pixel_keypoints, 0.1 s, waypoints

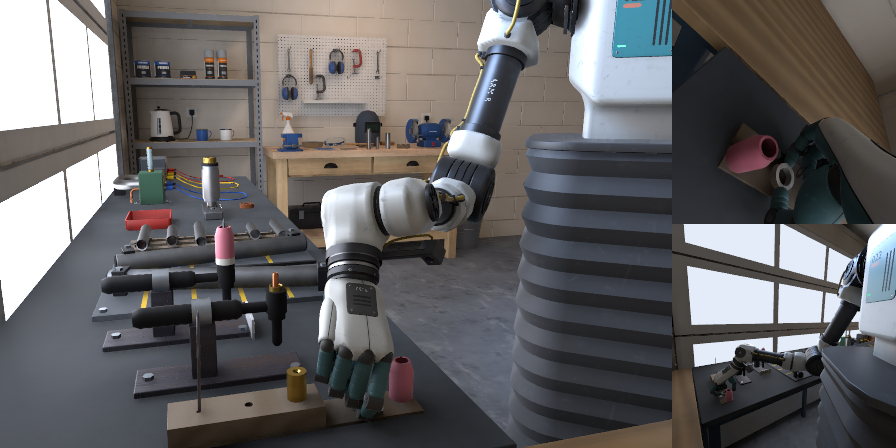R 19 202 594, -20 96 18, 18 22 -96, 13, tips 17 27 106, 18 65 107, 7 44 72, -10 41 64, -21 39 58. Base. Camera 320, 0 -98 -20

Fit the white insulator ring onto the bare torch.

R539570486513717483520736489t500503500i501496500m500500496r500500497l500501498 B500500500
